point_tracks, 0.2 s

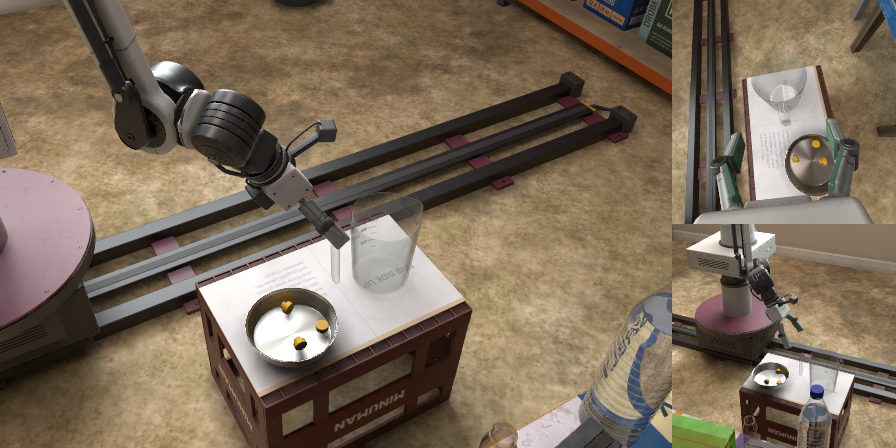R -23 -13 1041, 45 42 79, 50 62 -61, 110. Camera 1211, 2 -72 -70
0: (280.4, 177.2, 0.947)
1: (300.5, 189.8, 1.081)
2: (341.3, 241.2, 1.001)

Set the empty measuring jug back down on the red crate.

0: (270.4, 156.2, 0.914)
1: (290.8, 169.0, 1.053)
2: (337.5, 226.5, 0.963)
